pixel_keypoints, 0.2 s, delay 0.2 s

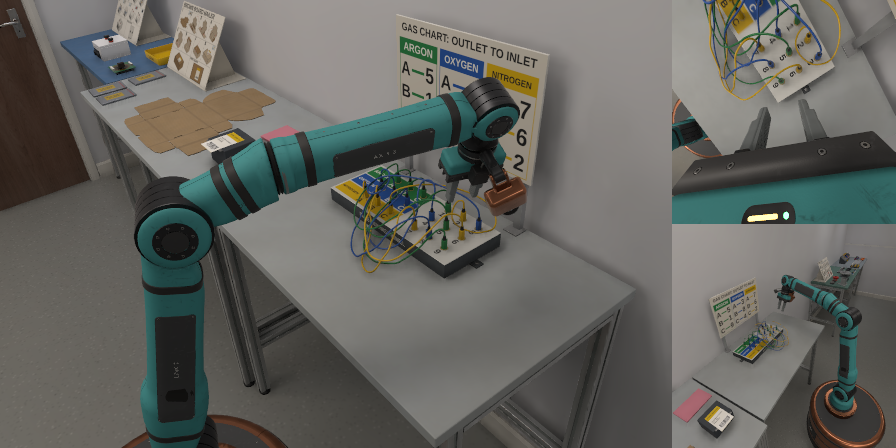R 252 -63 1127, -1 58 81, 96 -22 16, 40. Base. Camera 1717, -8 -81 -57

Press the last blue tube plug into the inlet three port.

done
